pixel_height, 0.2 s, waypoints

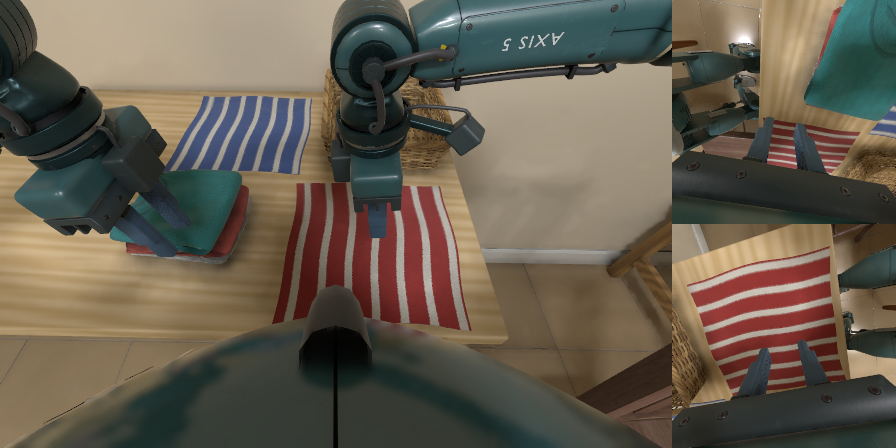R 53 314 261, 12 99 1, -4 1 -100, 36. L -182 278 206, 21 98 0, 10 -2 99, 28. Base. Head 0 52. Camera 425, 0 79 62, 100 0 0

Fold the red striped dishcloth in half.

R402230103499501502497 L201246130501498502500 B500500500 E501500
